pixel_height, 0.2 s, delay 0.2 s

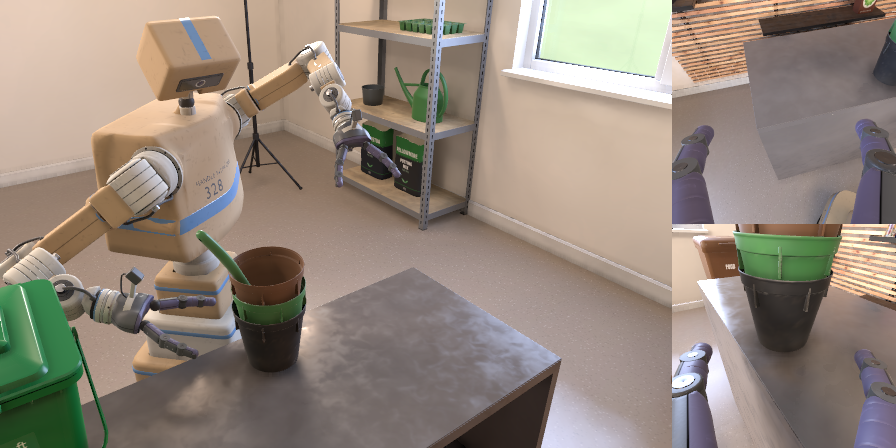R -249 596 778, 96 26 1, 1 0 -100, 126, tips 0 -75 146, 0 74 147. L 71 466 1164, 32 57 -76, -92 0 -39, 126, tips 0 75 146, 0 -74 147. Camera 667, 0 45 89, 100 1 0

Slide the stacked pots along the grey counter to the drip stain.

done
